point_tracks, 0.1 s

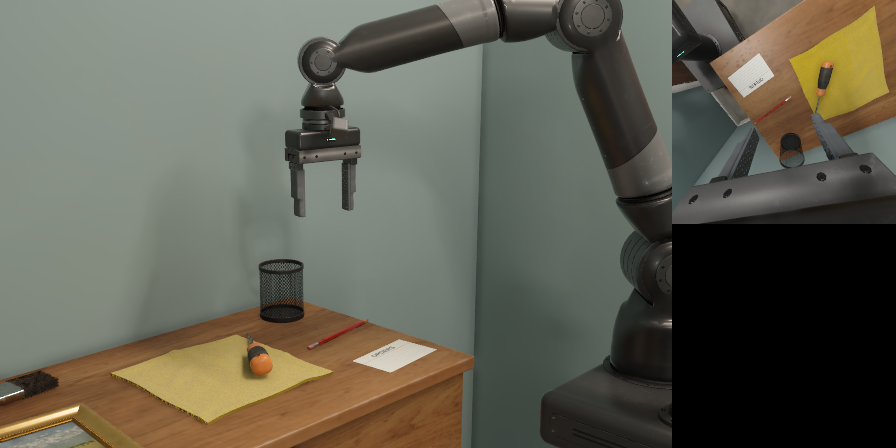R -19 -29 1410, 1 97 22, -85 13 -50, 76. Camera 531, -1 -98 -22
0: (321.8, 128.1, 1.383)
1: (349.1, 201.0, 1.434)
2: (296.2, 208.1, 1.386)

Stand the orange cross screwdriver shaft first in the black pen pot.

0: (299.3, 150.7, 1.367)
1: (324.1, 224.9, 1.410)
2: (276.3, 230.5, 1.375)
